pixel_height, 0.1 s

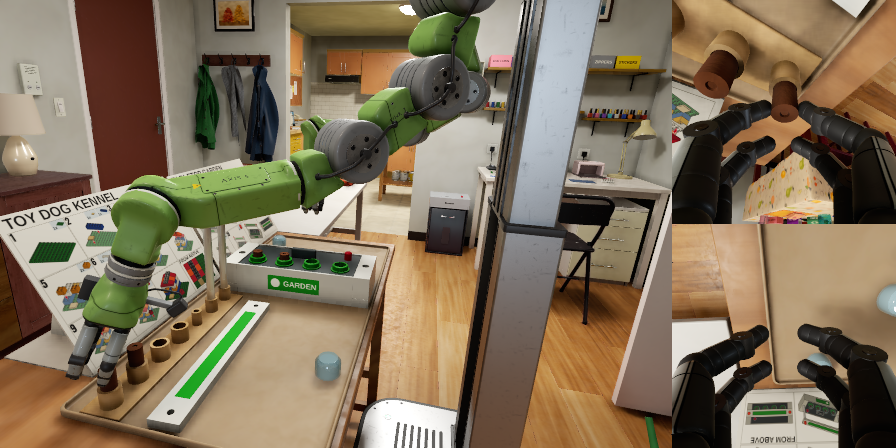R -64 325 1253, 0 100 0, -25 0 -97, 24, tips 18 -20 146, 18 20 147, -18 20 147, -18 -20 146. L -339 374 483, -38 92 -11, 26 0 -96, 20, tips 19 18 146, 18 -18 147, -18 -15 146, -18 15 146. Base. Camera 453, 1 29 96, 100 -3 0

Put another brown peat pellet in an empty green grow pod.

R312207127500500500501t500501500i500500500m500500500r500500500 L093366078500500500483t500491497i500513495m500510496r500490496 B500500500
